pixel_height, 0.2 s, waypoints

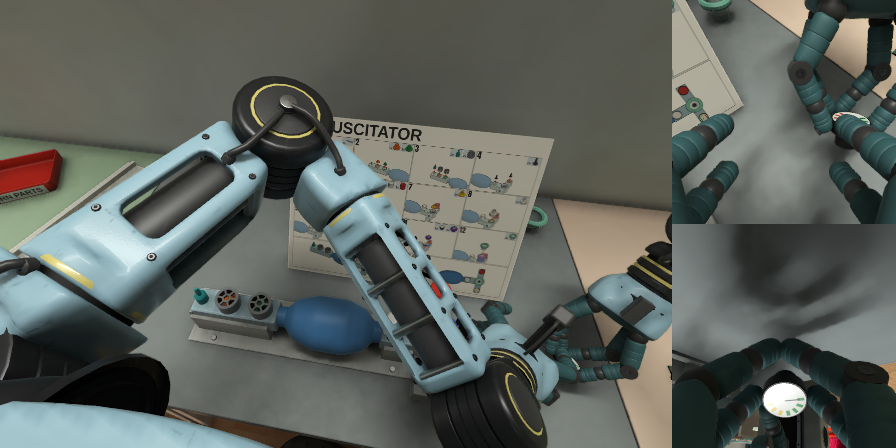R 330 474 151, -48 80 -36, 65 5 -76, 0, tips 19 -8 130, 19 5 131, -19 23 131, -19 -22 131. L 255 446 160, 60 62 50, 64 0 -77, 65, tips 19 41 131, 19 -41 131, -19 -41 131, -19 41 131. Base. Camera 529, 0 77 64, 100 0 0

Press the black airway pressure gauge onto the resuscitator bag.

R569352060500505496500t500502499i500497498m500495499r500506498 L525331116492499509492t500496500i500505500m500505500r500495500 B500500500
